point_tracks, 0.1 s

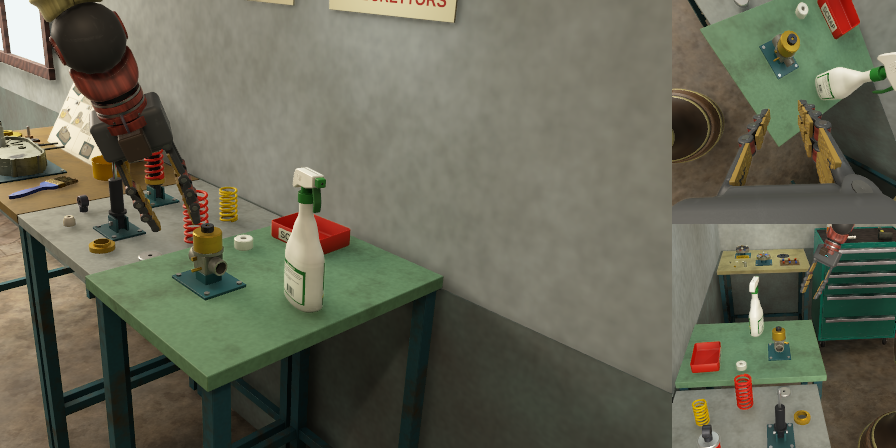R -240 -18 941, 17 72 67, 94 -33 11, 46. Camera 539, 5 -93 -36
0: (139.2, 144.6, 0.860)
1: (148.5, 217.8, 0.938)
2: (192.1, 203.1, 0.945)

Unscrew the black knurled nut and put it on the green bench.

0: (159.8, 135.6, 0.906)
1: (161.4, 209.6, 0.975)
2: (203.4, 196.0, 0.989)
